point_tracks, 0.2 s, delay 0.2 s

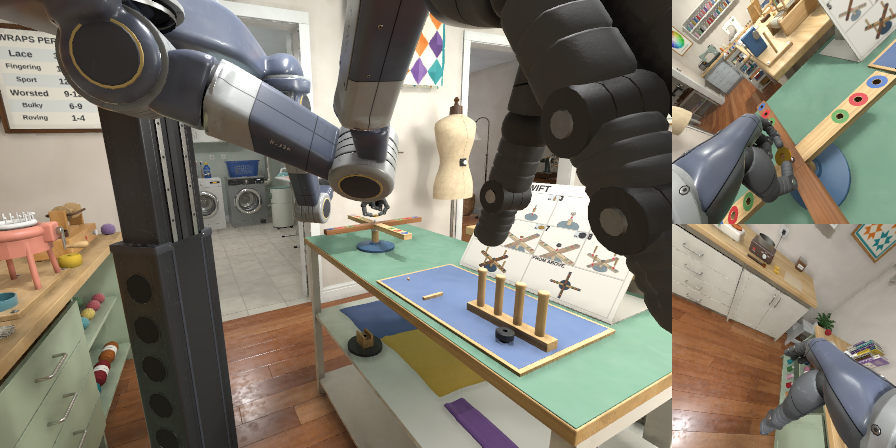R 93 13 115, 6 97 22, 15 21 -97, 96, tips 15 -12 123, 21 106 124, 4 106 125, -13 107 122, -28 104 102. L 152 -26 1236, 6 98 21, -97 11 -21, 12, tips 18 -29 107, 17 -66 107, 6 -45 63, -11 -43 56, -22 -42 51. Base. Camera 375, -4 -97 -22
0: (645.5, -151.7, 0.088)
1: (492.6, 224.1, 0.171)
2: (882.6, 359.4, 0.059)
3: (0.015, -0.012, 0.123)
4: (0.021, 0.106, 0.124)
5: (0.004, 0.106, 0.125)
6: (-0.013, 0.107, 0.122)
7: (-0.028, 0.104, 0.102)
10: (373.0, 185.3, 1.211)
11: (370.2, 216.7, 1.232)
12: (378.1, 215.9, 1.239)
13: (0.018, -0.029, 0.107)
14: (0.017, -0.066, 0.107)
15: (0.006, -0.045, 0.063)
16: (-0.011, -0.043, 0.056)
17: (-0.022, -0.042, 0.051)
base: (0.000, 0.000, 0.000)

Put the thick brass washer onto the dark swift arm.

0: (650.7, -153.3, 0.087)
1: (494.0, 225.8, 0.170)
2: (894.1, 367.6, 0.058)
10: (372.8, 187.4, 1.212)
11: (371.5, 218.5, 1.236)
12: (376.3, 218.0, 1.240)
13: (0.018, -0.040, 0.102)
14: (0.019, -0.056, 0.102)
15: (0.007, -0.045, 0.063)
